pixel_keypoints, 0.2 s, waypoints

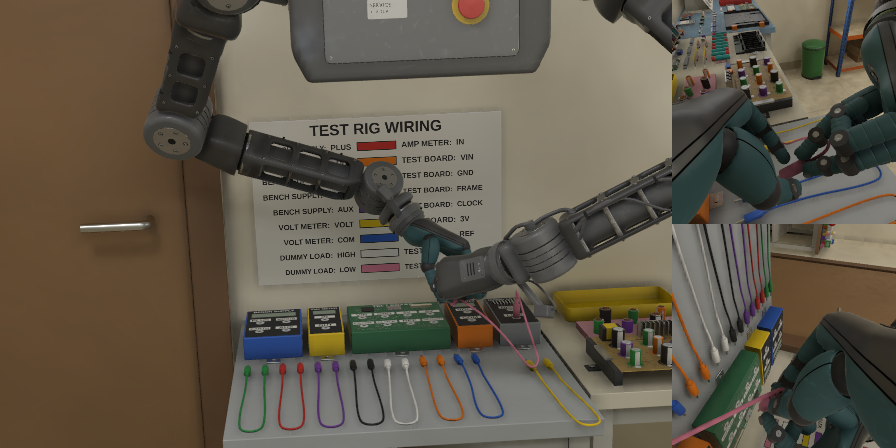R 190 116 1506, -1 30 95, -100 6 -2, 0, tips 15 37 125, 17 54 126, 7 45 65, -10 43 57. L 188 116 1534, 6 95 -29, -100 5 -4, 8, tips 15 -31 124, 16 -65 125, 7 -43 68, -10 -41 62. Base. Camera 610, -4 -97 -23

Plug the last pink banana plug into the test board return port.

R627579500624606500608607500t500506498i501492498m500499502r500499501 L607498500606604501620602500t500500500i500501500m499500505r500501504 B500500500
